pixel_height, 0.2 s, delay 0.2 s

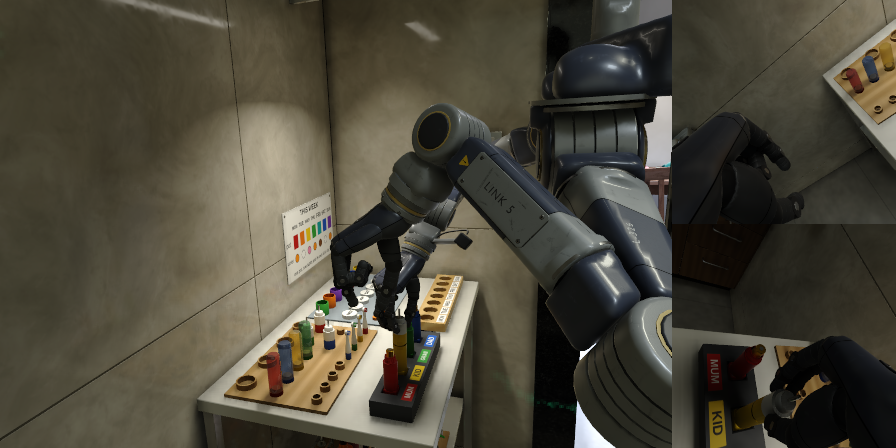R 100 409 867, -1 100 -1, -84 -1 -54, 19, tips 16 29 124, 25 63 125, 6 63 125, -10 43 56, -22 42 51. L 27 242 595, 0 100 0, 93 0 -37, 14, tips 15 -27 124, 15 -67 126, 6 -44 74, -10 -40 66, -21 -39 60. Base. Camera 545, -1 23 97, 100 6 0

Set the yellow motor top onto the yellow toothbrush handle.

R397323136501599500485t503527490i497487495m499485493r500500500l501499501 L366298303t500501500i500500500m500500500r500500500l500500500 B500500500
